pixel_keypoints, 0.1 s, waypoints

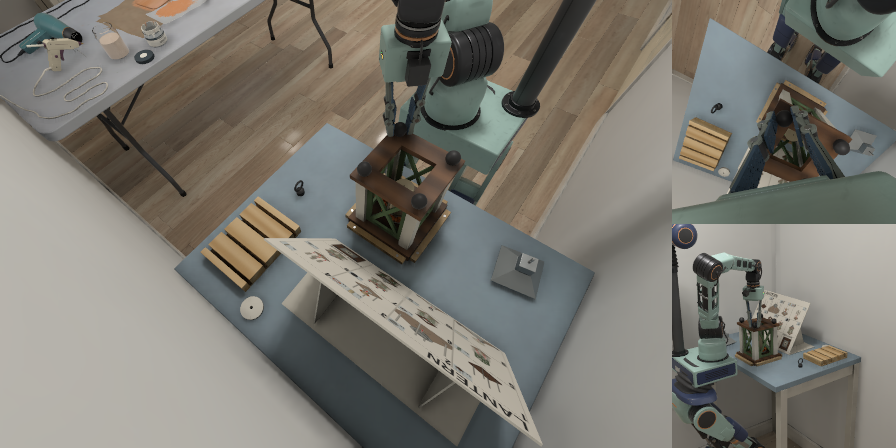R 128 -199 638, 5 46 88, 99 -11 0, 26. Base. Camera 698, -6 -46 -88

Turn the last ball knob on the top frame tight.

R572270499559346505566354492 B500500500
